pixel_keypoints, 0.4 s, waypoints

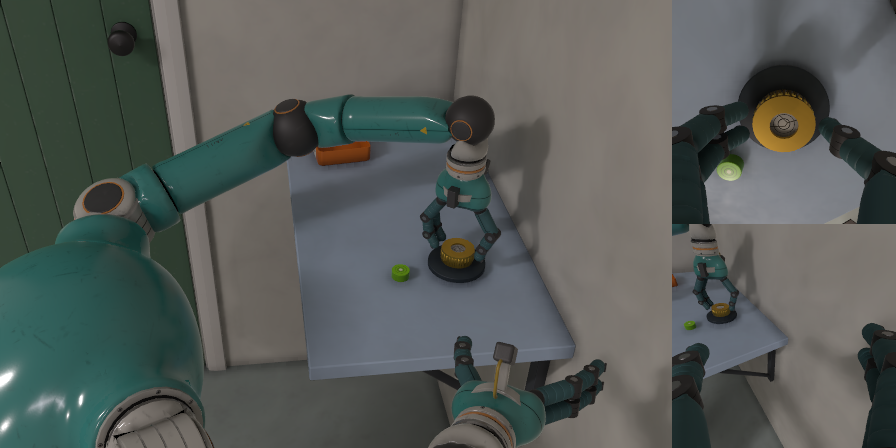R 213 154 832, 47 -30 83, 88 17 -44, 126, tips 0 -75 146, 12 74 147, -12 74 147. L 203 34 1238, 3 79 61, 81 34 -48, 60, tips 0 39 146, 12 -38 147, -12 -38 146. Base. Camera 809, 0 -80 -59

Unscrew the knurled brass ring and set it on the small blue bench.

R656787500 L626444501626557489615509513t500501500i500499500m500500500 B500500500
